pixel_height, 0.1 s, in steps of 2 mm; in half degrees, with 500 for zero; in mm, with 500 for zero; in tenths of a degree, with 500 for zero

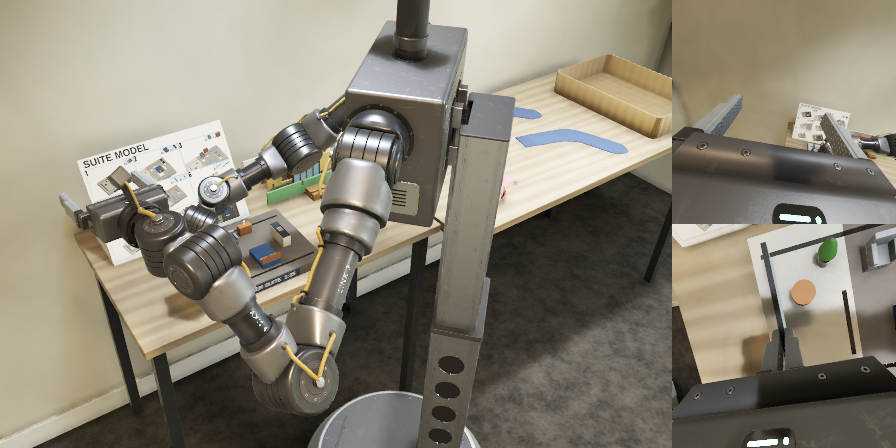R -363 1149 1353, -22 91 34, 83 0 55, 5. L -373 616 913, -65 7 76, 76 6 65, 110. Base. Camera 2022, 0 60 80, 100 -1 0

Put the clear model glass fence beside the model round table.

R193265435499500500495 B500500500
